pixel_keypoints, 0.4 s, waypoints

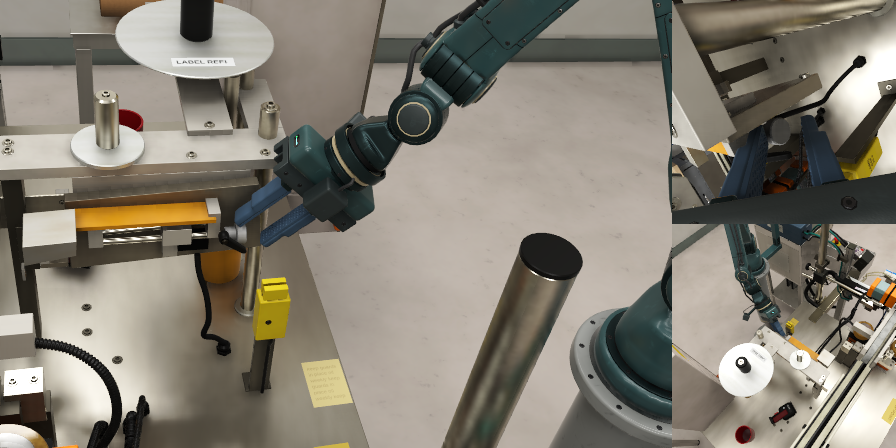R -85 1 917, -77 50 40, 64 56 53, 30. Camera 829, 14 -75 -65

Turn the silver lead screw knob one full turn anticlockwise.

R507414487409485490438520487
